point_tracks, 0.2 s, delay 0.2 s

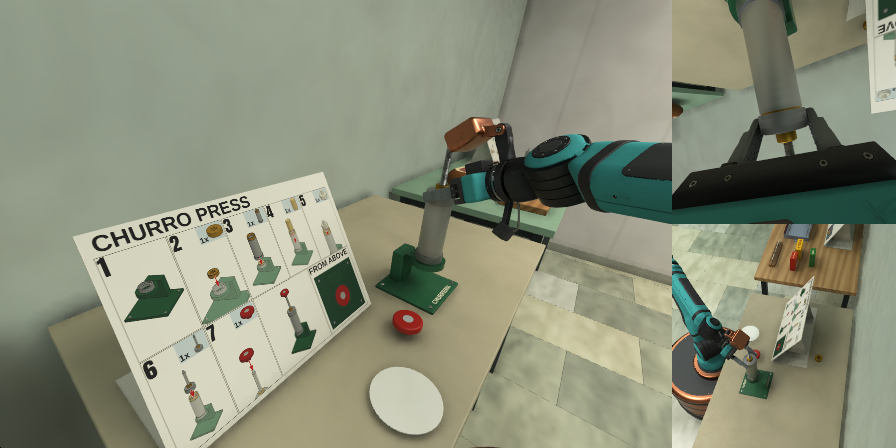R 216 -62 642, -50 6 86, -85 18 -50, 59. Base. Camera 435, 5 -91 -41
0: (494.5, 183.0, 0.539)
1: (452.3, 190.7, 0.662)
2: (426.4, 195.8, 0.623)
base: (0.000, 0.000, 0.000)

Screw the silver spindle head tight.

0: (490.3, 183.0, 0.534)
1: (452.0, 192.0, 0.658)
2: (426.9, 195.6, 0.628)
